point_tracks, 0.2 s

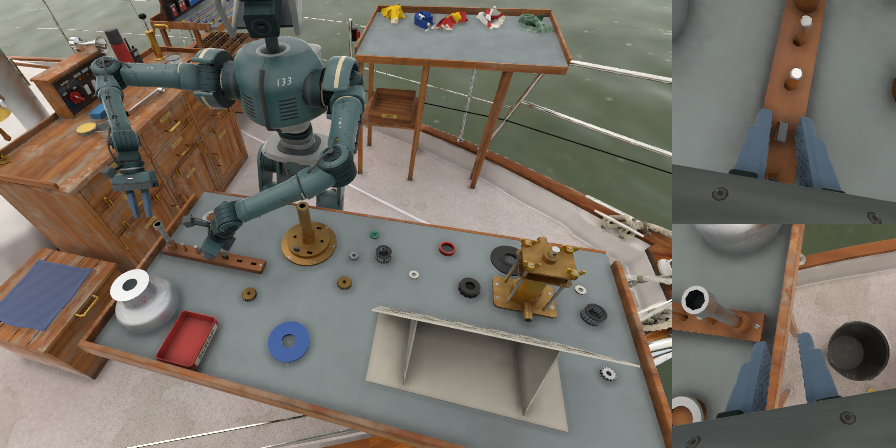R -574 -32 1024, 9 96 26, -100 10 -2, 25. L -372 80 1018, -49 46 74, 25 -74 63, 22. Base. Camera 1724, -5 -66 -75
0: (132.0, 171.9, 0.993)
1: (149.3, 211.6, 1.024)
2: (134.0, 213.1, 1.023)
10: (218.7, 232.1, 0.930)
11: (212.2, 244.6, 1.032)
12: (205.4, 255.7, 1.005)
base: (0.000, 0.000, 0.000)

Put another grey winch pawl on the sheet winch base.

0: (132.1, 172.0, 0.993)
1: (149.4, 211.7, 1.024)
2: (134.1, 213.2, 1.023)
10: (219.4, 232.8, 0.932)
11: (212.8, 245.2, 1.034)
12: (206.0, 256.3, 1.008)
